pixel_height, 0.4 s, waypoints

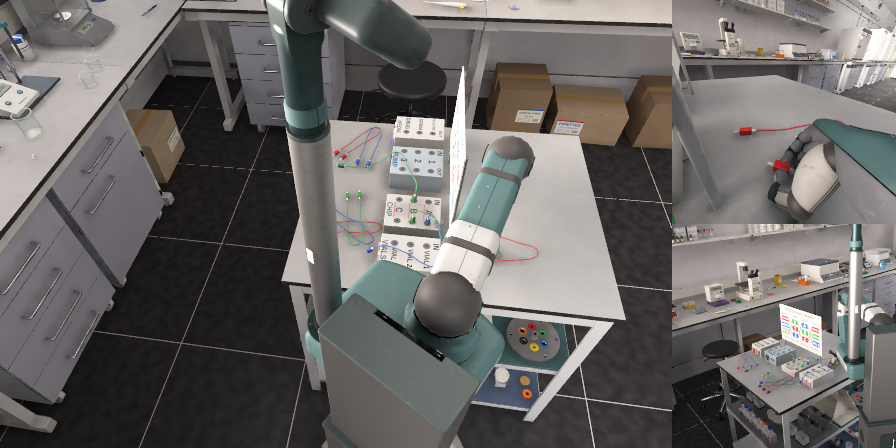R 366 1176 881, -23 80 55, 92 0 40, 2, tips 18 34 106, 18 58 108, 7 43 70. Base. Camera 1173, -4 76 65, 100 5 0

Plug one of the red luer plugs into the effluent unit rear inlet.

R471248000519511507499t500500500i500499500m500500500 B500500500
